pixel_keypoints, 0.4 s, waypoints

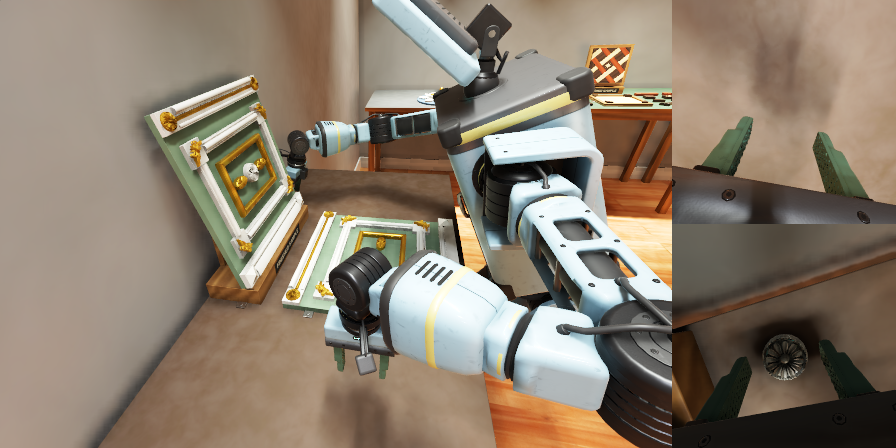R -168 -123 1274, -16 79 59, 28 -53 80, 70. L 46 252 574, 5 84 54, -97 -8 21, 63. Base. Camera 623, -5 -84 -54

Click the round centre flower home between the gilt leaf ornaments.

R460421510453469509462453509 L524642500 B500500500
